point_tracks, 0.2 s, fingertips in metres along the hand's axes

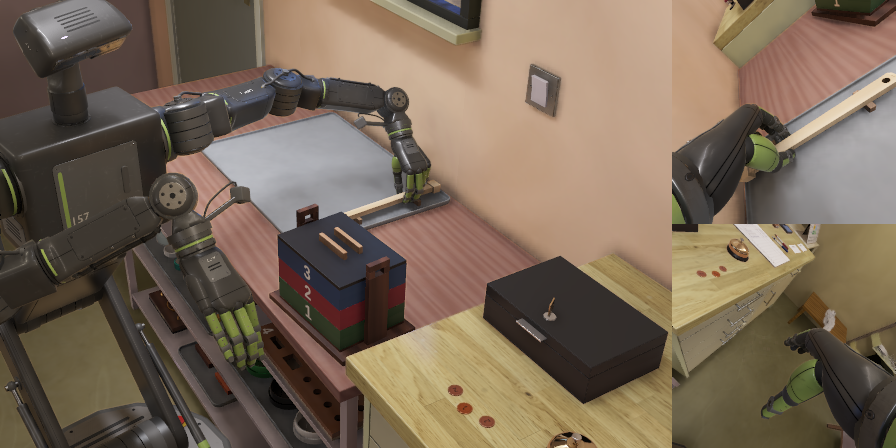R -153 163 1299, -1 84 54, 65 41 -64, 96, tips 15 -12 123, 21 106 124, 4 106 125, -13 107 122, -28 104 102. L 164 -71 2127, -6 86 50, -51 -46 73, 14, tips 16 -34 125, 21 -64 127, 4 -63 126, -10 -40 66, -21 -39 59. Base. Camera 1108, 0 -84 -54
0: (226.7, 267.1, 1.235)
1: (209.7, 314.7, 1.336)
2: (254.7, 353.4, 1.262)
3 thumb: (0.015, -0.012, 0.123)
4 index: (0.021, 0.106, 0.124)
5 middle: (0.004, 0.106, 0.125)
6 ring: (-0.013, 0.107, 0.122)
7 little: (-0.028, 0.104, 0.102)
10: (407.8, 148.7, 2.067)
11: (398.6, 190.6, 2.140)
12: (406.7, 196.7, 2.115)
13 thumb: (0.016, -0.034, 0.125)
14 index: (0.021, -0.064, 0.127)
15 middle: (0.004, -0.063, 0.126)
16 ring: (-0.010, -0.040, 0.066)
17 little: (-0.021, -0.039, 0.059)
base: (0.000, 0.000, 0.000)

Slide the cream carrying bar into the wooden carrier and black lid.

0: (226.8, 267.1, 1.235)
1: (209.8, 314.8, 1.336)
2: (254.8, 353.4, 1.262)
10: (408.2, 146.5, 2.064)
11: (400.7, 189.8, 2.131)
12: (405.4, 193.4, 2.117)
13 thumb: (0.015, -0.045, 0.121)
14 index: (0.021, -0.060, 0.126)
15 middle: (0.005, -0.056, 0.123)
